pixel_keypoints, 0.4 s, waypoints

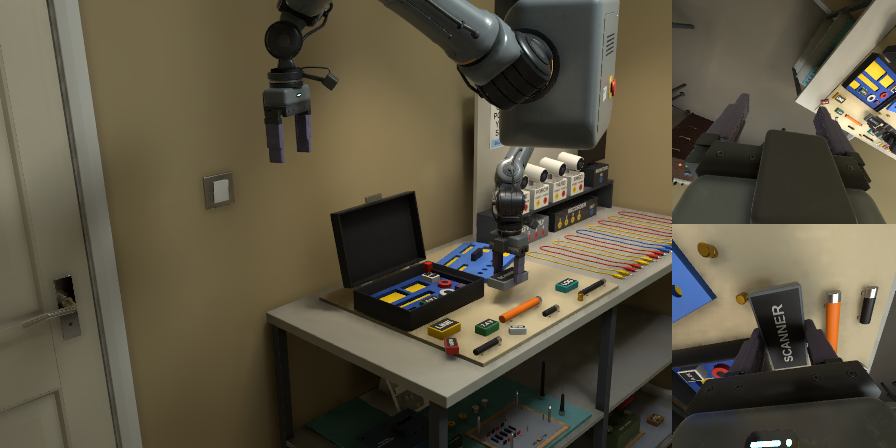R 474 141 1930, 4 96 29, 67 19 -72, 55. L -87 -141 1352, 4 96 29, 44 -28 85, 94. Base. Camera 803, -4 -96 -29

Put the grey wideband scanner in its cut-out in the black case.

R624494492614553490632561494 L450296500 B500500500
